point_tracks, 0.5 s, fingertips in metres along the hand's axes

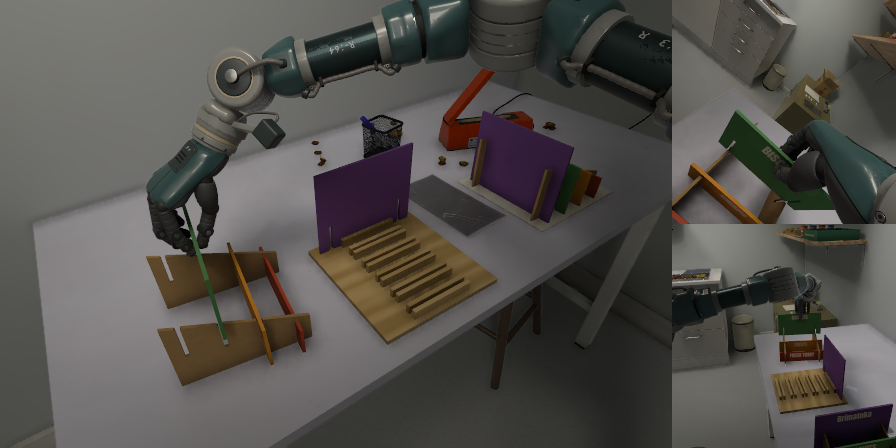R -193 25 577, -1 81 59, -82 33 -46, 1, tips 16 39 124, 22 55 126, 5 54 125, -12 50 121, -28 51 109. Base. Camera 544, -4 -79 -61
0: (174.8, 162.7, 0.507)
1: (201.1, 238.6, 0.582)
2: (186.3, 244.0, 0.572)
3 thumb: (0.016, 0.039, 0.124)
4 index: (0.022, 0.055, 0.126)
5 middle: (0.005, 0.054, 0.125)
6 ring: (-0.012, 0.050, 0.121)
7 little: (-0.028, 0.051, 0.109)
base: (0.000, 0.000, 0.000)

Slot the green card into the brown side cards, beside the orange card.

0: (176.1, 167.9, 0.511)
1: (201.8, 242.6, 0.586)
2: (187.6, 247.7, 0.577)
3 thumb: (0.016, 0.051, 0.120)
4 index: (0.021, 0.046, 0.122)
5 middle: (0.004, 0.052, 0.125)
6 ring: (-0.011, 0.047, 0.120)
